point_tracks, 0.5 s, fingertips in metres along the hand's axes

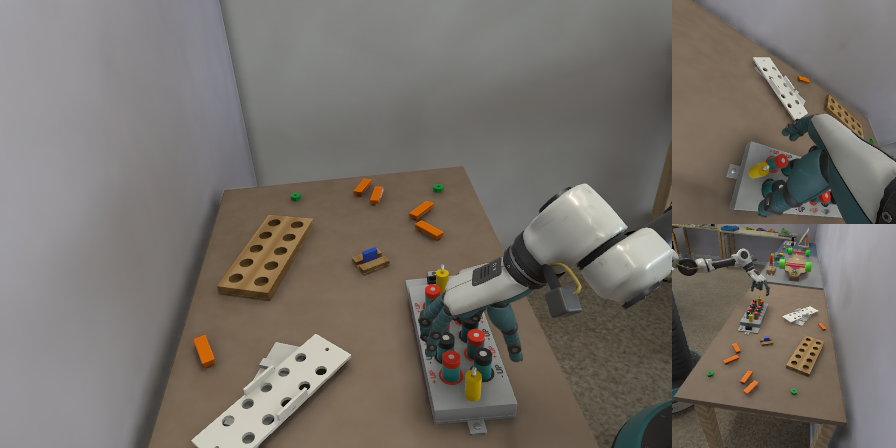R 180 164 715, 11 83 55, -96 -5 27, 93, tips 15 -8 124, 24 101 125, 6 101 125, -10 40 66, -21 39 60. Base. Camera 667, -10 -83 -55
0: (474.6, 277.3, 0.649)
1: (516.6, 352.3, 0.700)
2: (428.2, 342.6, 0.730)
3 thumb: (0.015, -0.008, 0.124)
4 index: (0.024, 0.101, 0.125)
5 middle: (0.006, 0.101, 0.125)
6 ring: (-0.010, 0.040, 0.066)
7 little: (-0.021, 0.039, 0.060)
base: (0.000, 0.000, 0.000)

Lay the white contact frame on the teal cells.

0: (471.2, 253.0, 0.651)
1: (513.0, 331.8, 0.699)
2: (426.0, 319.9, 0.734)
4 index: (0.023, 0.101, 0.125)
5 middle: (0.006, 0.100, 0.125)
